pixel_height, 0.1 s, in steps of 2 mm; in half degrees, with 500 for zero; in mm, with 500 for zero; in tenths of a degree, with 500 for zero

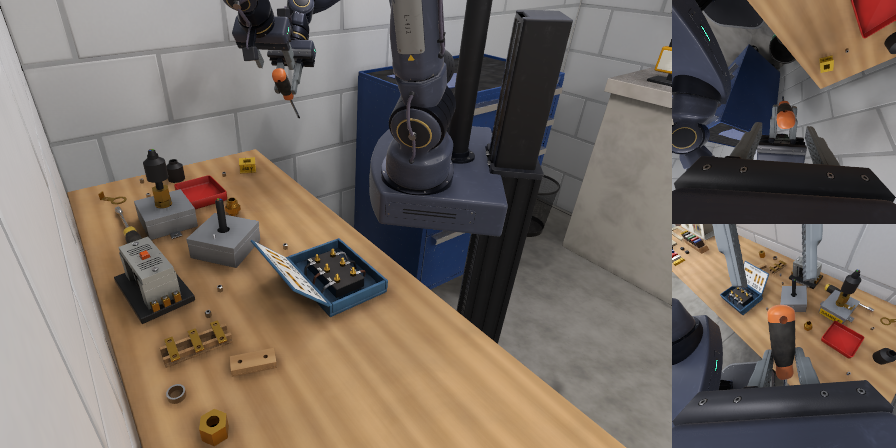R -123 315 1128, -14 70 -70, -98 1 20, 31. L -136 239 1059, 14 75 65, -98 0 21, 62. Base. Camera 1425, 0 53 85, 100 0 0

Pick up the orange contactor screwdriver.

R285087555500500500470 L275066587500500500500 B500500500
